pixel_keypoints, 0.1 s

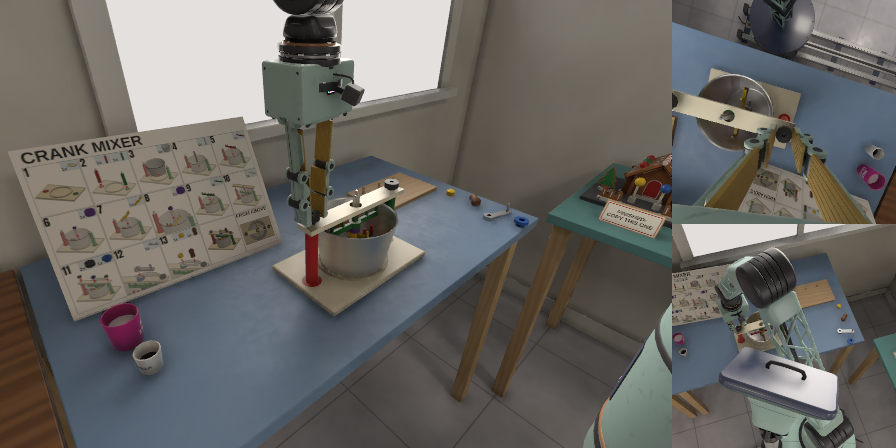R -44 -30 656, -3 86 51, -62 39 -69, 31. Base. Camera 488, 3 -86 -51

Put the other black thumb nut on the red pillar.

R472378503479470496465481508 B500500500
